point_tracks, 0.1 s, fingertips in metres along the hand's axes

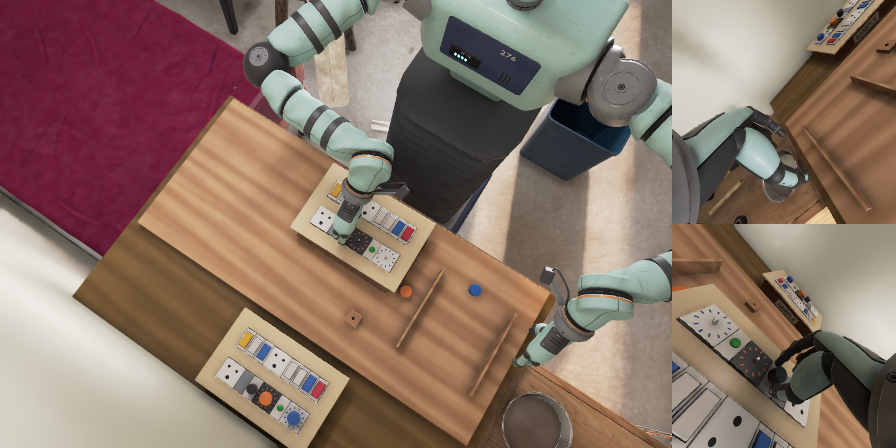R 23 15 1044, 0 26 97, -55 81 -21, 13, tips 7 21 104, 19 56 105, 6 38 58. L 353 228 909, -1 25 97, 56 -80 21, 36, tips 13 -6 104, 13 -73 105, 5 -37 63. Base. Camera 1107, 0 -24 -97
0: (346.8, 214.7, 0.928)
1: (349.7, 223.7, 1.048)
2: (341.3, 236.1, 1.041)
3 thumb: (0.007, 0.021, 0.104)
4 index: (0.019, 0.056, 0.105)
5 middle: (0.006, 0.038, 0.058)
10: (551.9, 345.0, 0.793)
11: (531.0, 332.3, 0.915)
12: (516.5, 358.2, 0.903)
13 thumb: (0.013, -0.006, 0.104)
14 index: (0.013, -0.073, 0.105)
15 middle: (0.005, -0.037, 0.063)
base: (0.000, 0.000, 0.000)

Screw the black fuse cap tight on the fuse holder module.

0: (346.8, 214.8, 0.928)
1: (348.5, 225.6, 1.047)
2: (342.5, 234.3, 1.042)
3 thumb: (-0.001, 0.028, 0.104)
4 index: (0.026, 0.049, 0.105)
5 middle: (0.006, 0.038, 0.057)
10: (551.9, 344.9, 0.793)
11: (531.0, 332.4, 0.915)
12: (516.6, 358.2, 0.903)
15 middle: (0.005, -0.036, 0.063)
